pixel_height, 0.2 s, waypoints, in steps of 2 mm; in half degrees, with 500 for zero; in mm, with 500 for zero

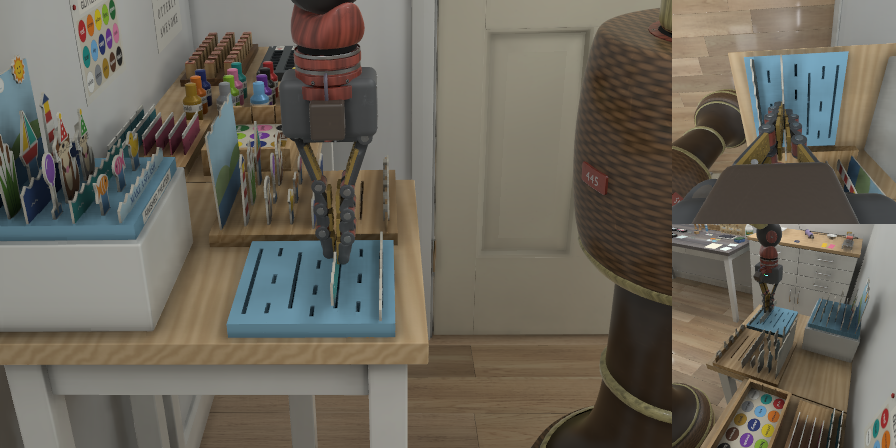R -14 399 791, 1 100 0, -100 1 6, 1. Camera 1261, -2 43 90, 100 4 0

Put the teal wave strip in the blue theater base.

R336244428500500500499
